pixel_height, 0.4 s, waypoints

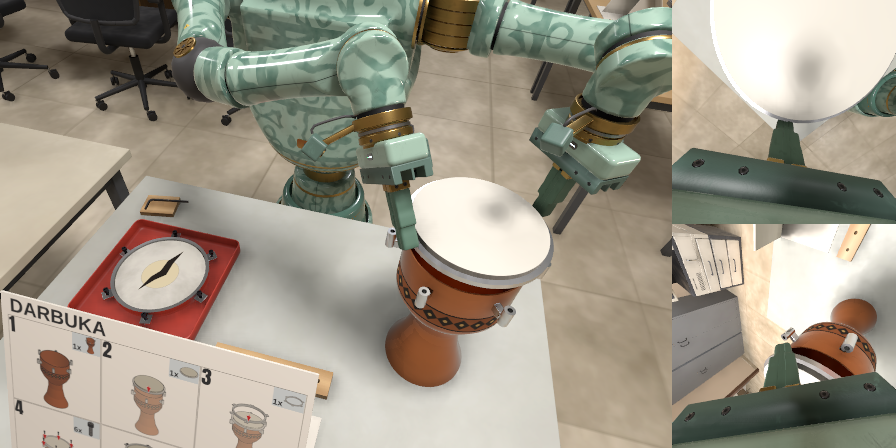R 108 376 338, 27 77 -58, -21 64 74, 0. L 306 381 411, -7 100 -2, -36 -1 93, 0. Base. Camera 732, 4 72 69, 100 -5 0

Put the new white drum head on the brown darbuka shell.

R411234357500498498500 L541205351499500501500 B500500500
